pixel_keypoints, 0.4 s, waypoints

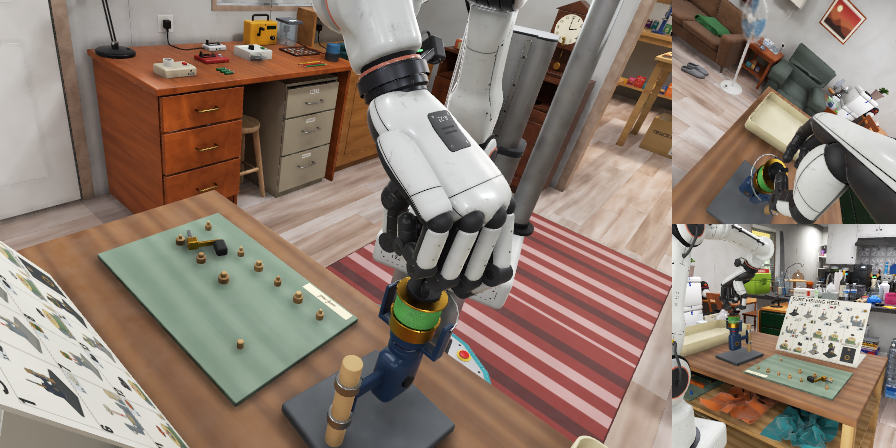R 96 59 488, -15 84 52, 70 47 -55, 8, tips 25 45 155, 25 88 157, 9 62 106, -14 57 94, -30 56 85. Base. Camera 520, 15 -83 -53

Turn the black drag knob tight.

R618446512574581513598605508t500500500i500500500m500500500r500500500l500500500 B500500500
